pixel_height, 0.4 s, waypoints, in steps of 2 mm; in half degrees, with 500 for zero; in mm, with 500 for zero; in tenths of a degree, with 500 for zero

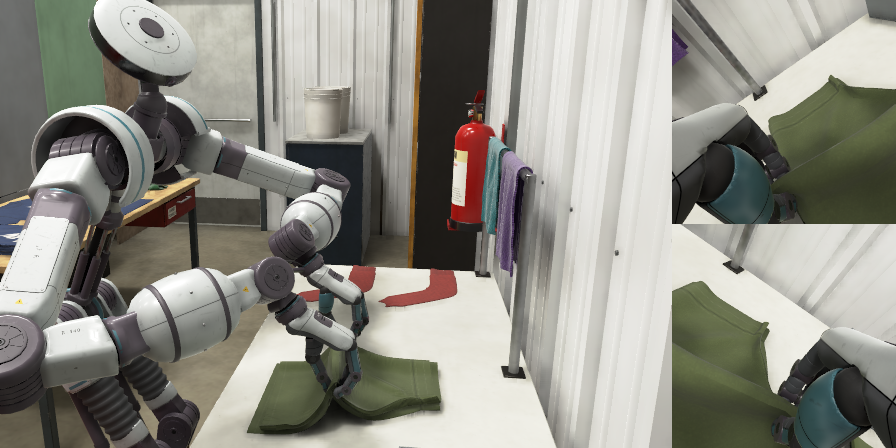R -5 617 1069, 2 100 -1, 99 -2 -13, 3, tips 22 50 151, 30 74 154, 6 73 154. L 18 620 1302, 3 100 0, -99 3 13, 4, tips 22 -50 151, 30 -74 154, 6 -74 153. Base. Camera 1502, 0 26 97, 100 0 0

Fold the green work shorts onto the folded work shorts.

R332367460500500500497t503525489i499480492m501491496 L342320458500500500496t503476489i500519492m501508497 B500500500
